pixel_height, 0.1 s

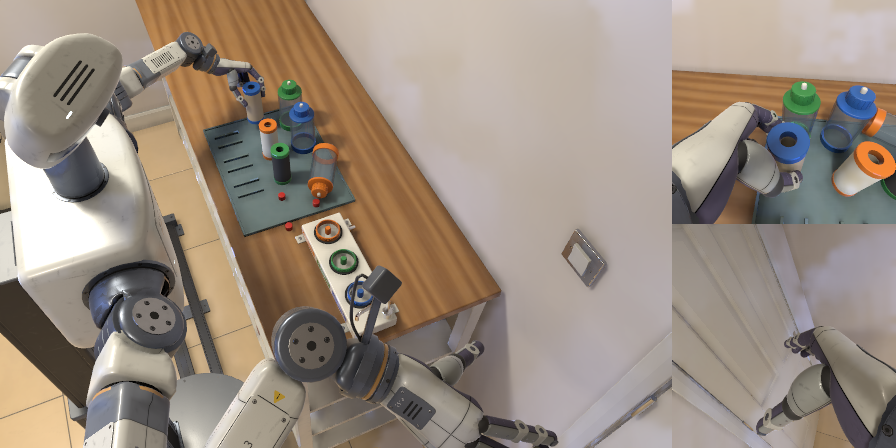R 185 602 219, 81 48 33, 43 -12 -90, 96, tips 15 -12 123, 21 106 124, 4 106 125, -13 107 122, -28 104 102. L -231 1144 1284, 42 79 -45, -73 0 -69, 44, tips 15 -16 124, 24 -74 125, 6 -75 125, -10 -41 57, -22 -41 51. Base. Camera 1269, 1 81 59, 100 -1 0

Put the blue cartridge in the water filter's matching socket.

R506393666 L253088176500500500485t501486497i499507499m500508498r500500500l500500500 B500500500
